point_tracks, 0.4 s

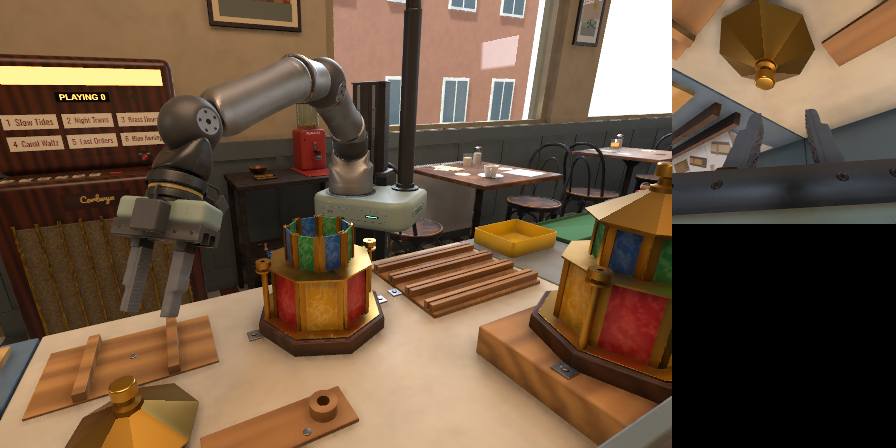R -211 91 401, -11 97 -22, 98 8 -17, 40. Base. Camera 362, -2 -95 -32
0: (172.8, 202.6, 0.427)
1: (127.2, 300.0, 0.406)
2: (173.8, 306.0, 0.396)
base: (0.000, 0.000, 0.000)

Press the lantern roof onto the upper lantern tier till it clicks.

0: (143.4, 254.8, 0.418)
1: (90.8, 357.4, 0.392)
2: (135.0, 365.9, 0.377)
